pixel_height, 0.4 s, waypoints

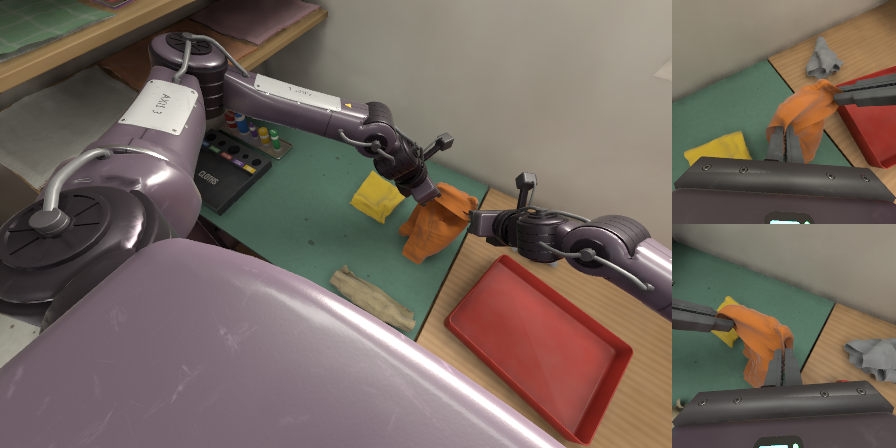R 329 539 340, 0 74 67, 100 0 1, 3. L 236 539 405, 60 78 19, 30 0 -95, 2. Base. Head 35 59. Camera 747, 0 86 51, 100 0 0

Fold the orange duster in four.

R478207197504504499501 L435186197502496496501 B500500500
